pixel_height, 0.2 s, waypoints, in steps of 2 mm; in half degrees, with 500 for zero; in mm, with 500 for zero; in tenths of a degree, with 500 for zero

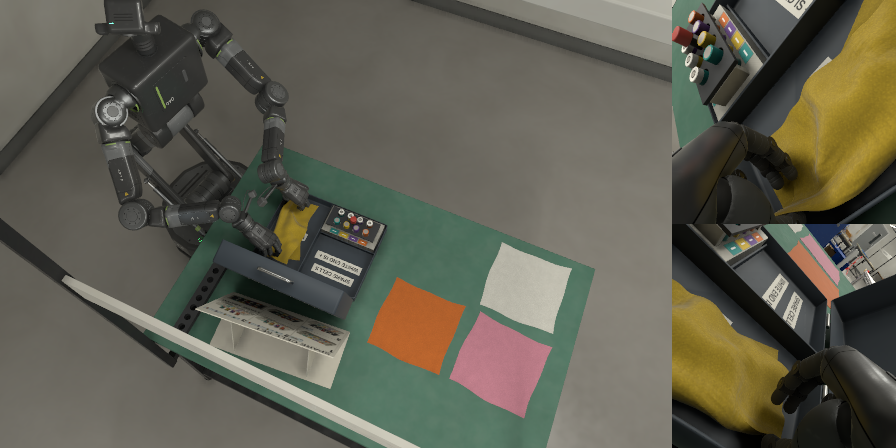R -248 1732 762, 5 98 -18, 90 -12 -41, 26, tips 15 26 125, 23 68 125, 6 67 125, -10 40 66, -21 39 59. L -169 1735 951, -13 95 29, -88 -24 40, 27, tips 15 -26 124, 24 -68 126, 6 -68 125, -10 -40 65, -21 -39 59. Base. Camera 2564, -1 90 45, 100 1 0

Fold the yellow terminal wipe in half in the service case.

R269249416500500500501t500500500i500500500m500500501r500500500l500500500 L294201415500500500501t500500500i500501500m500499500r500500500l500500500
